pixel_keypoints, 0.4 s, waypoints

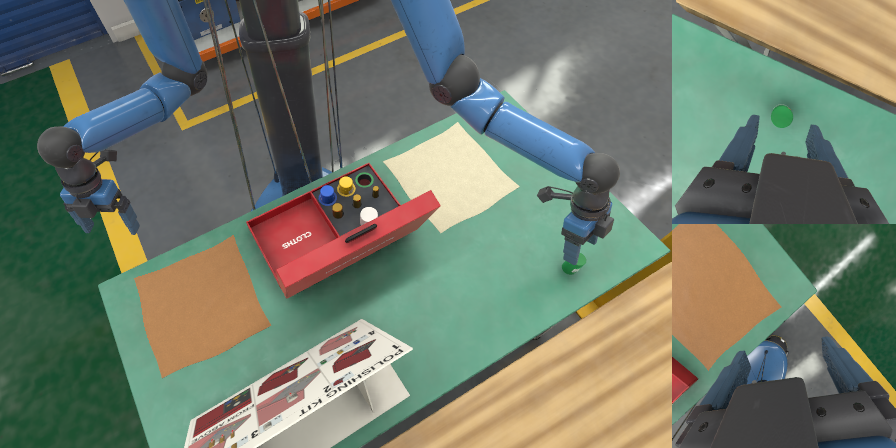R -496 4 1004, 2 65 76, -100 -3 6, 94. L 540 52 1007, 25 66 71, -74 60 -29, 62. Base. Camera 1843, -4 -48 -88

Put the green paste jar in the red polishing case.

R252444500 L753484499737556497757521498 B500500500
